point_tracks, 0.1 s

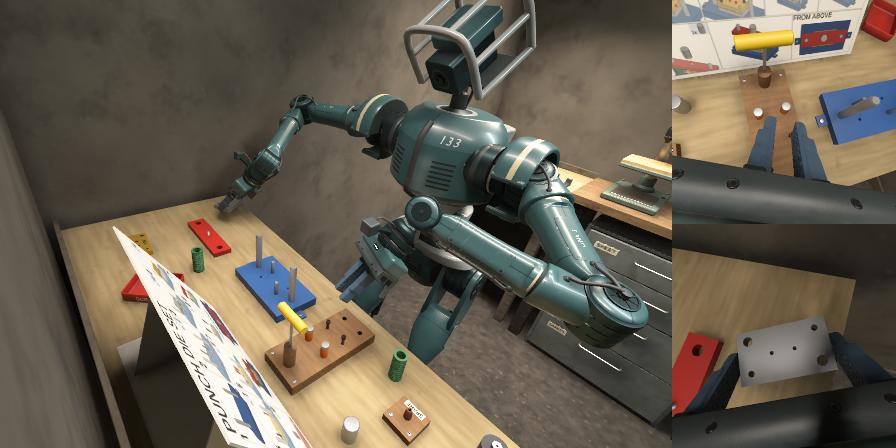R -339 -76 1134, -66 51 56, 37 -43 82, 96. L 17 128 665, -68 70 21, -27 -51 82, 19. Base. Camera 594, 11 -86 -50
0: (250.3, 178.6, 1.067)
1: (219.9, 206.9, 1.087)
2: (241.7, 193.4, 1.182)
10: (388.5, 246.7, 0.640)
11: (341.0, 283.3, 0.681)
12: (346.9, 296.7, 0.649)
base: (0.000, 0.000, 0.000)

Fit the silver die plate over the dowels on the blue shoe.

0: (258.1, 177.2, 1.031)
1: (227.6, 207.5, 1.045)
2: (244.0, 193.6, 1.135)
10: (388.7, 246.6, 0.640)
11: (341.2, 283.2, 0.681)
12: (347.1, 296.6, 0.649)
